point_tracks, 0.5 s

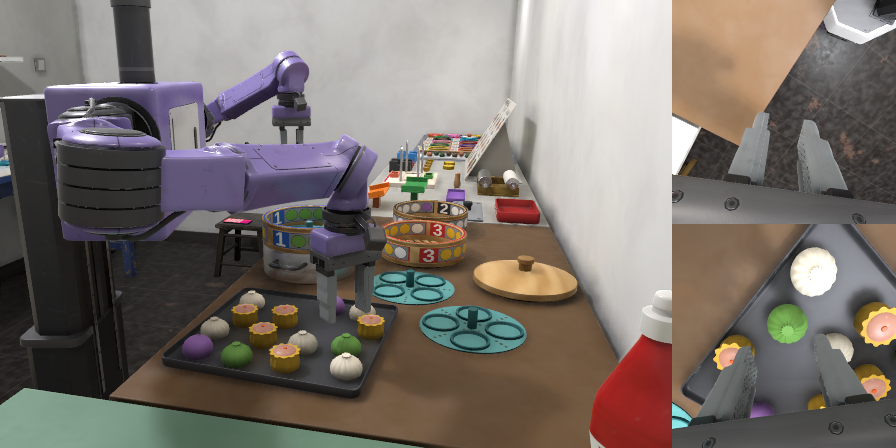R 14 124 825, 0 96 27, -82 15 -55, 54. L -114 -181 1438, 0 96 27, -99 4 -15, 29. Base. Camera 1303, 0 -96 -27
0: (345.3, 228.7, 0.792)
1: (364.4, 300.6, 0.845)
2: (324.1, 312.3, 0.805)
10: (290.0, 105.5, 1.405)
11: (281.5, 153.1, 1.434)
12: (300.3, 152.7, 1.441)
base: (0.000, 0.000, 0.000)

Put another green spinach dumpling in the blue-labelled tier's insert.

0: (346.8, 239.2, 0.785)
1: (365.7, 311.0, 0.838)
2: (325.5, 323.5, 0.797)
10: (290.1, 105.7, 1.406)
11: (281.5, 153.1, 1.435)
12: (300.4, 152.8, 1.442)
